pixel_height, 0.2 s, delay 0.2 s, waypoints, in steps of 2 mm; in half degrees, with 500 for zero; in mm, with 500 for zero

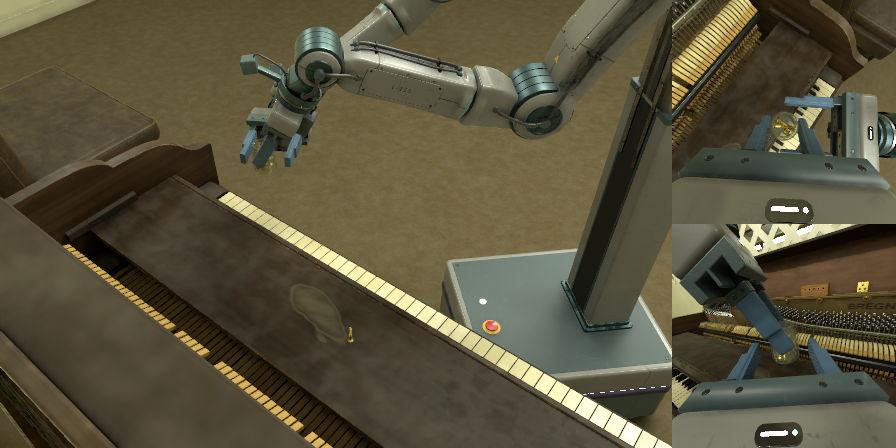R -143 639 866, -17 0 -99, -99 0 17, 68. L -144 620 856, -50 86 8, 17 1 99, 39. Camera 1599, -2 68 73, 100 3 0

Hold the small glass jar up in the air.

R266156480501501499500 L266145490500500499490
